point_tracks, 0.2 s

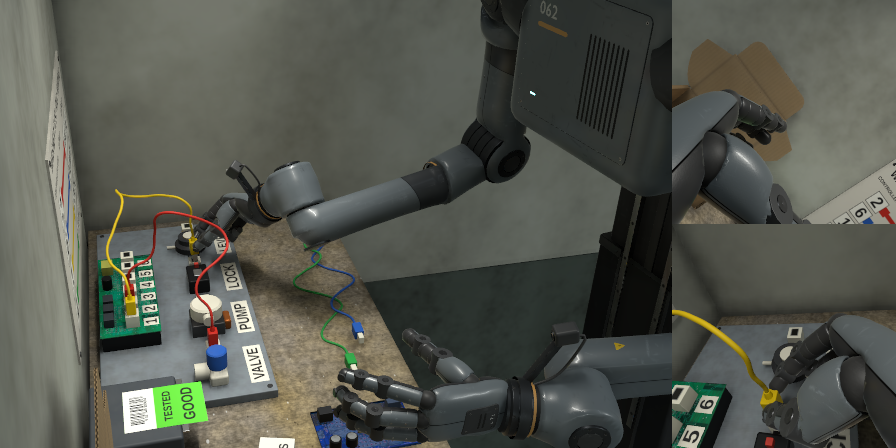R -227 29 1407, -70 69 16, -16 -37 91, 1, tips 19 34 123, 25 60 124, 6 44 66, -13 40 59. L 50 149 906, -78 -38 50, 62 -33 71, 96, tips 17 13 122, 29 -106 123, 6 -107 125, -18 -107 121. Base. Camera 788, 2 -87 -49
0: (249.1, 190.4, 1.387)
1: (200.2, 242.9, 1.397)
2: (200.0, 238.0, 1.416)
3: (0.019, 0.034, 0.123)
4: (0.025, 0.060, 0.124)
5: (0.006, 0.044, 0.066)
6: (-0.013, 0.040, 0.059)
10: (476.7, 416.2, 0.846)
11: (410.9, 337.7, 0.947)
12: (348.4, 386.1, 0.865)
13: (0.017, 0.013, 0.122)
14: (0.029, -0.106, 0.123)
15: (0.006, -0.107, 0.125)
16: (-0.018, -0.107, 0.121)
base: (0.000, 0.000, 0.000)

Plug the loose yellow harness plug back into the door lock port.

0: (249.1, 193.2, 1.390)
1: (200.3, 245.4, 1.400)
2: (200.2, 240.7, 1.418)
3: (0.025, 0.061, 0.111)
4: (0.023, 0.033, 0.111)
5: (0.006, 0.044, 0.067)
6: (-0.013, 0.040, 0.058)
10: (476.5, 416.2, 0.846)
11: (410.8, 337.7, 0.947)
12: (348.2, 386.0, 0.865)
